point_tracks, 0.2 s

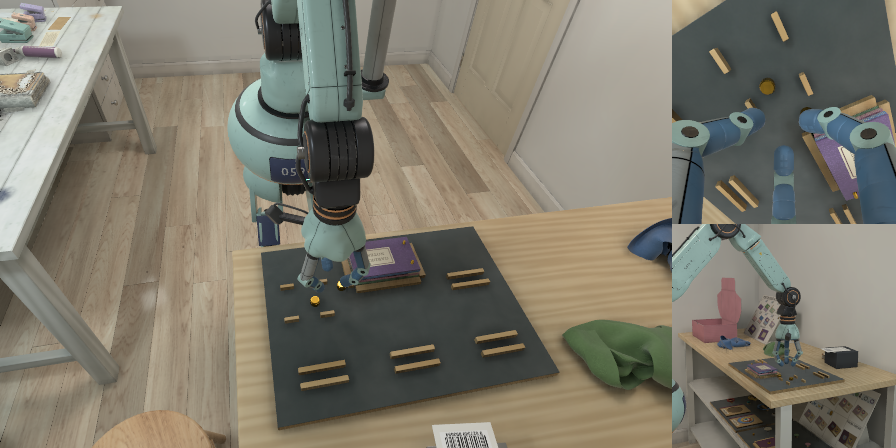R -8 84 664, -4 69 73, 71 -49 50, 32, tips 0 -26 147, 20 11 147, -20 11 147. Base. Camera 615, 4 -69 -72
0: (332.8, 224.3, 0.577)
1: (318.7, 283.6, 0.651)
2: (341.5, 265.9, 0.678)
3: (0.000, -0.026, 0.147)
4: (0.020, 0.011, 0.147)
5: (-0.020, 0.011, 0.147)
base: (0.000, 0.000, 0.000)

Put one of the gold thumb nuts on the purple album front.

0: (321.7, 233.6, 0.579)
1: (314.6, 289.6, 0.656)
2: (326.0, 276.5, 0.675)
3: (0.000, -0.021, 0.145)
4: (0.011, 0.006, 0.143)
5: (-0.012, 0.007, 0.143)
